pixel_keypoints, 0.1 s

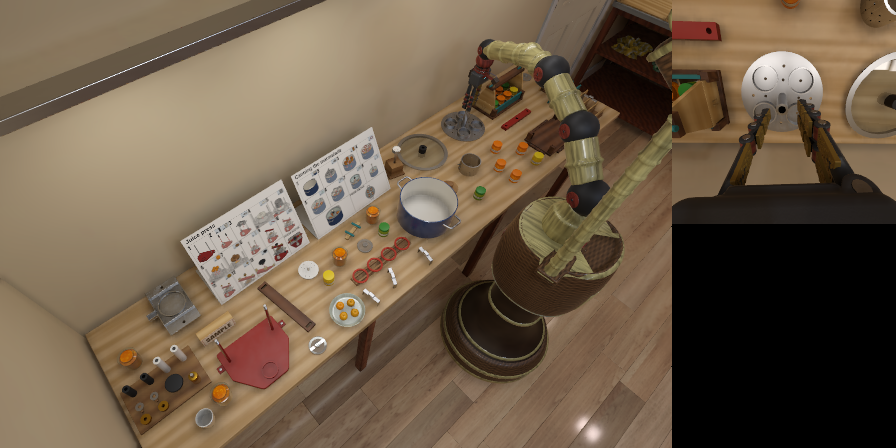R 644 -577 1978, 0 59 81, -73 55 -41, 44. Base. Camera 1435, 0 -57 -82

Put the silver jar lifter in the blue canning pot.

R640287501637314501629322502
